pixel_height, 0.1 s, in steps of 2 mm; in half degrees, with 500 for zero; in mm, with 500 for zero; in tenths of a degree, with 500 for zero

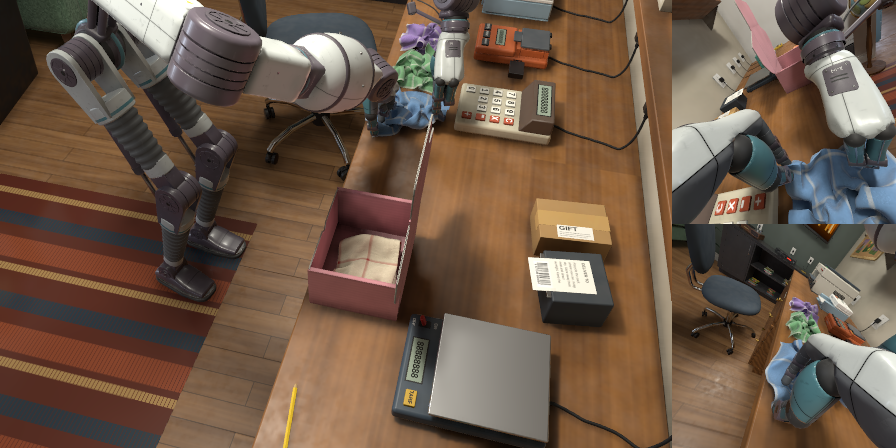R 106 972 1191, 1 100 1, 41 -1 91, 15, tips 22 34 153, 23 86 156, 9 54 93. L 247 915 1190, -4 100 0, -2 0 100, 0, tips 23 -48 154, 27 -67 156, 9 -56 79. Base. Camera 1743, 0 75 66, 100 0 0

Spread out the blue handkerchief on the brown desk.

R376124383499500501492t500504500i501491499m500500499 L437104414t500481493i501521492m500500500 B500500500
